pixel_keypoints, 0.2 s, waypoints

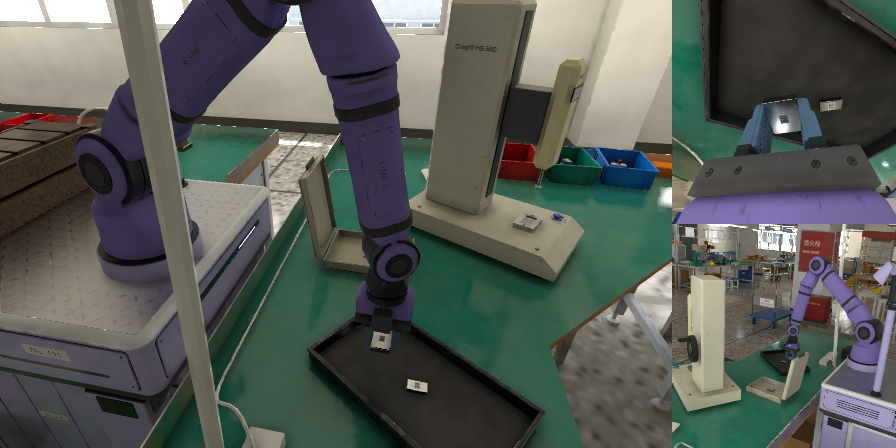R 84 205 711, 0 86 51, 97 13 -20, 34. Camera 614, 0 -86 -51

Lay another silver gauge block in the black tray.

R549605513538678506550681516
